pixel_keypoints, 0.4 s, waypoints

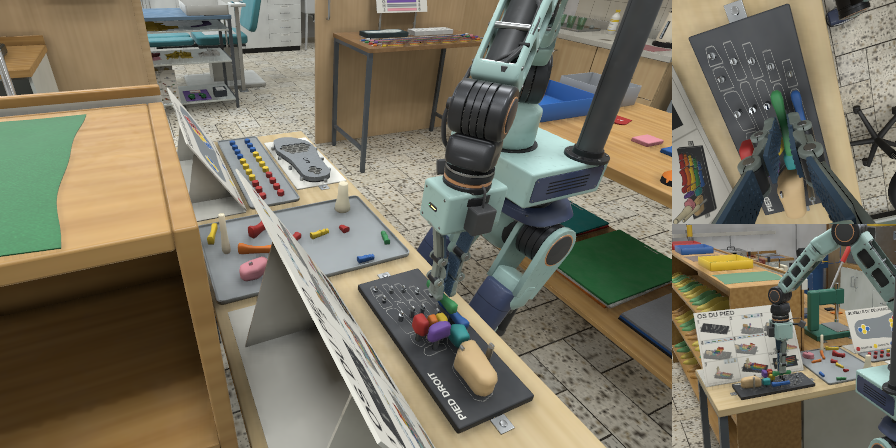R 170 95 667, -3 83 55, 93 -18 33, 11. Base. Camera 1389, 3 -83 -55

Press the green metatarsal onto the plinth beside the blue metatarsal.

R618507515598603514611597512 B500500500
